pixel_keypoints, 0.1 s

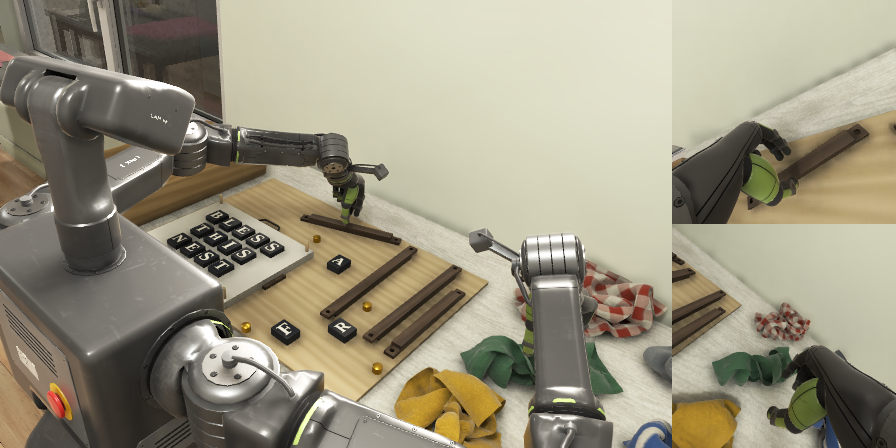R 302 167 842, -6 85 52, 67 -35 65, 29, tips 15 16 124, 15 77 126, 6 43 74, -10 40 66, -22 39 59. L 33 -21 1328, -7 86 51, -37 46 -81, 32, tips 15 -24 124, 23 -71 125, 6 -70 126, -10 -41 66, -22 -39 60. Base. Camera 724, 5 -85 -52

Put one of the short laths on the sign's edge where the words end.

R721569500692679498709653502t500500500i500499500m500500500r500500500l500500500 L517419501t500500500i500500500m500500500r500500500l500500500 B500500500
